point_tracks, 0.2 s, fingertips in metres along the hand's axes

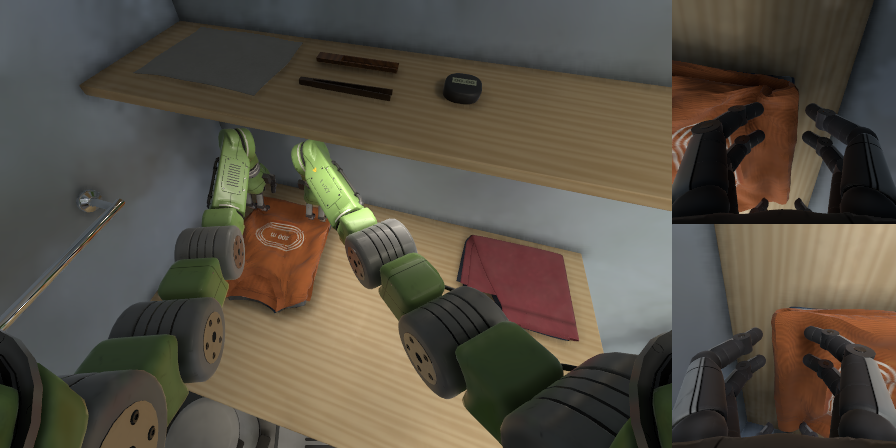R -48 -53 892, 4 41 91, -22 89 -39, 46, tips 18 -31 147, 18 31 147, -18 31 146, -18 -31 147. L -231 -87 916, 4 41 91, 22 -89 40, 46, tips 19 31 147, 18 -31 146, -18 -31 147, -18 31 147. Base. Head 0 54. Camera 796, 0 -58 -82
0: (316.0, 186.2, 0.782)
1: (322.3, 197.4, 0.905)
2: (317.3, 215.5, 0.879)
3 thumb: (0.018, -0.031, 0.147)
4 index: (0.018, 0.031, 0.147)
5 middle: (-0.018, 0.031, 0.146)
6 ring: (-0.018, -0.031, 0.147)
10: (252.3, 175.2, 0.807)
11: (267.0, 187.6, 0.929)
12: (260.6, 205.0, 0.903)
13 thumb: (0.019, 0.031, 0.147)
14 index: (0.018, -0.031, 0.146)
15 middle: (-0.018, -0.031, 0.147)
16 ring: (-0.018, 0.031, 0.147)
base: (0.000, 0.000, 0.000)
head: (-0.001, 0.950)

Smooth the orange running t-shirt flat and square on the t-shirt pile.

0: (315.4, 185.4, 0.775)
1: (322.2, 196.4, 0.898)
2: (317.2, 214.8, 0.872)
5 middle: (-0.018, 0.031, 0.147)
10: (251.2, 173.8, 0.799)
11: (266.3, 186.3, 0.922)
12: (259.6, 203.9, 0.896)
